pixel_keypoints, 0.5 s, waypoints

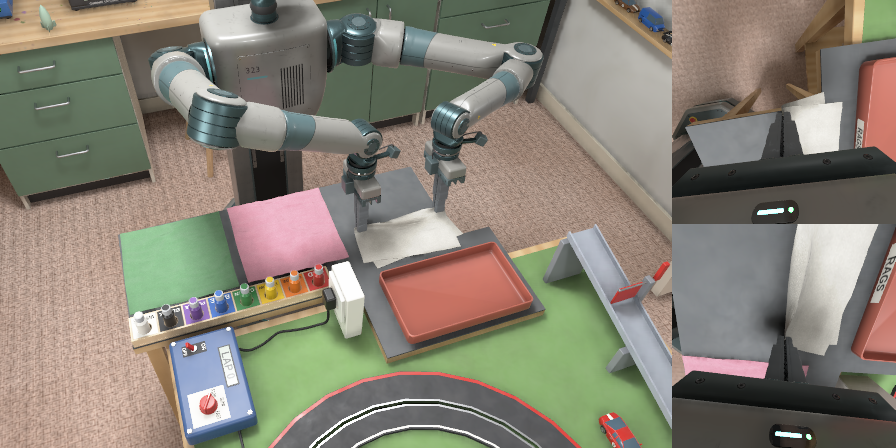R 62 3 1470, 2 74 68, 33 64 -70, 2. L 263 -47 1520, 1 73 68, 33 64 -69, 2. Camera 1130, 1 -66 -75

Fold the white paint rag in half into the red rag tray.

R524445500520492506527509495 L606416500604479495597463505
